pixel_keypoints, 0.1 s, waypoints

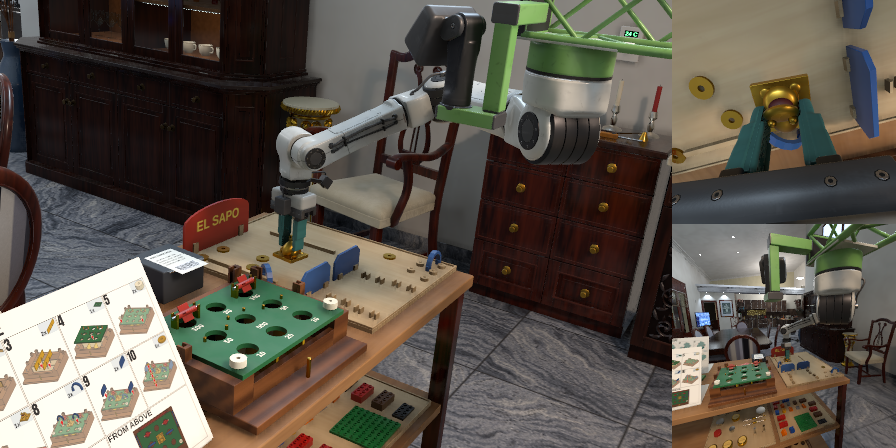R -101 41 1671, -8 94 35, 76 28 -58, 31. Base. Camera 720, 8 -93 -35

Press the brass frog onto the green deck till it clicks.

R456431472447505472458512474 B500500500
